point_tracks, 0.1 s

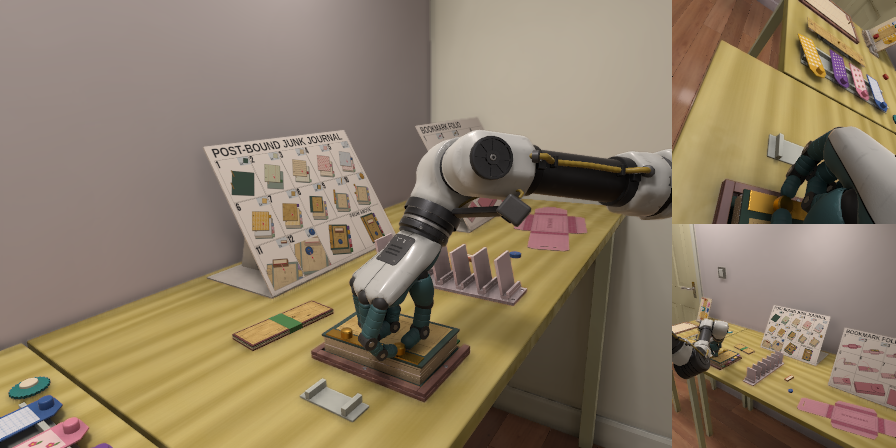R 70 150 526, 6 97 25, -84 19 -51, 2, tips 18 33 106, 19 58 108, 7 43 68, -10 40 61, -21 39 55. Base. Camera 1092, -5 -97 -25
0: (393.2, 254.2, 0.496)
1: (403.5, 350.3, 0.532)
2: (388.6, 356.7, 0.521)
3: (0.018, 0.033, 0.106)
4: (0.019, 0.058, 0.108)
5: (0.007, 0.043, 0.068)
6: (-0.010, 0.040, 0.061)
7: (-0.021, 0.039, 0.055)
base: (0.000, 0.000, 0.000)

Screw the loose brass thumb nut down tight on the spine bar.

0: (392.9, 253.7, 0.496)
1: (404.0, 352.1, 0.527)
2: (386.9, 353.9, 0.526)
3: (0.019, 0.039, 0.103)
4: (0.020, 0.051, 0.104)
5: (0.007, 0.043, 0.066)
6: (-0.010, 0.040, 0.059)
7: (-0.021, 0.039, 0.054)
